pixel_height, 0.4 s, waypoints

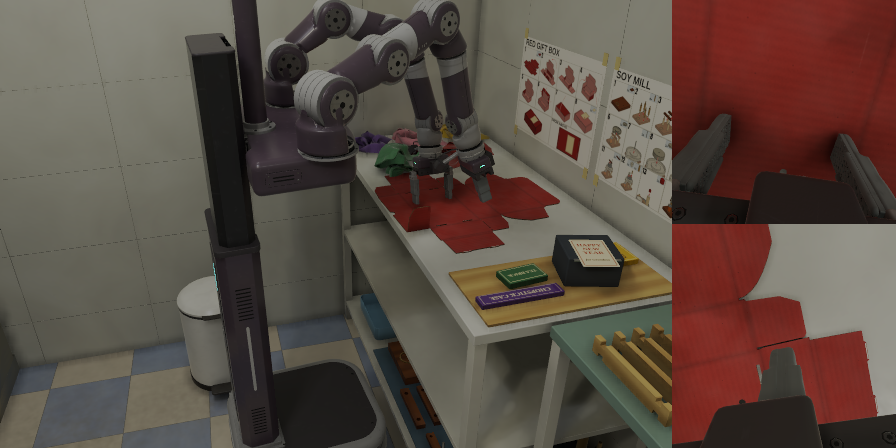R 373 679 1414, 34 94 -1, 23 -10 -97, 0. L 259 751 1569, 6 98 -19, -96 0 -28, 94. Base. Camera 768, -2 47 88, 100 3 0

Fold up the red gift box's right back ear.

R507206080483508506500 L431198011499499501501 B500500500
